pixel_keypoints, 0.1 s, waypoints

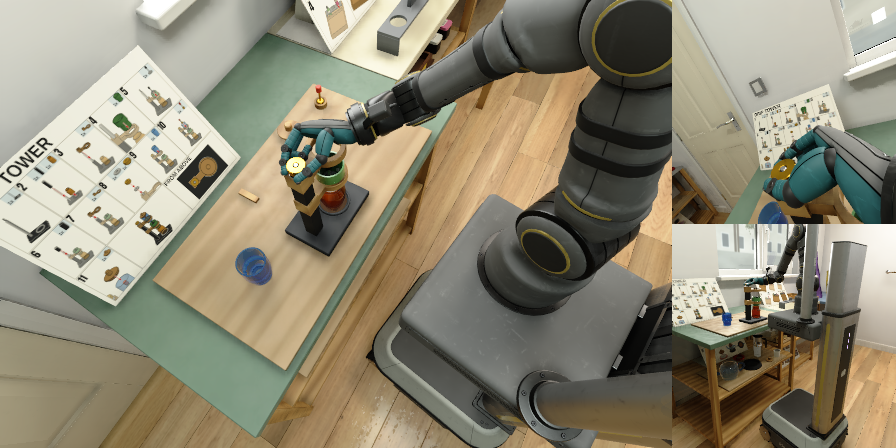R -69 -79 572, -52 85 1, -81 -50 31, 9, tips 15 23 104, 16 47 104, 5 41 54. Base. Camera 1486, -8 -43 -90

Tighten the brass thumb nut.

R497319498465426497448411499t500499500i503501500m500500501 B500500500
